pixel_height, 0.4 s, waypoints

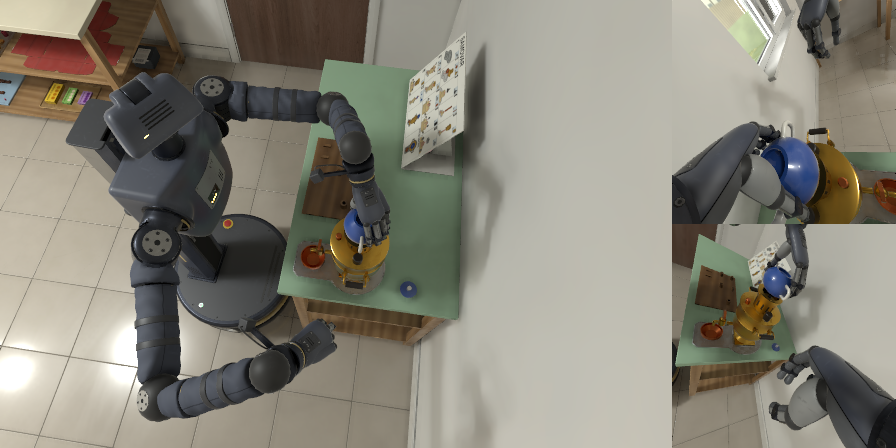R -39 981 140, 0 100 0, 74 0 67, 34, tips 15 22 125, 23 71 125, 7 71 126, -10 40 66, -21 39 59. L 81 970 425, 0 100 0, -41 0 91, 93, tips 15 9 124, 21 -99 125, 4 -99 125, -12 -96 122, -28 -94 108. Base. Camera 1313, 1 92 40, 100 -1 0

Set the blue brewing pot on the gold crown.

R312340332500500500499t500500500i500500500m500500500r500500500l501500499 L361225338505500497485t499482503i499509501m500508500r500504500l500500500 B500500500
